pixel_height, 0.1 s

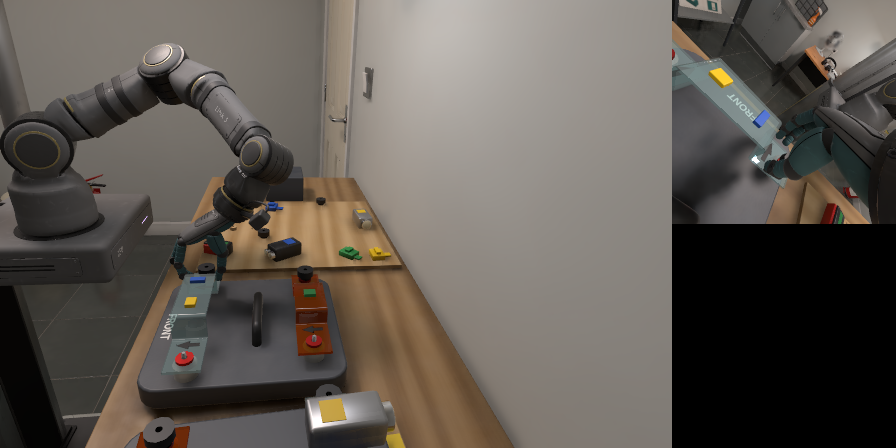R -199 348 564, 0 100 1, -99 0 -14, 32, tips 12 17 105, 20 62 105, 5 62 105. Base. Camera 424, 2 40 92, 100 -5 0

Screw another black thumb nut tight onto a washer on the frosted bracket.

R207268075500500500499t501500500i500500500m500500500 B500500500
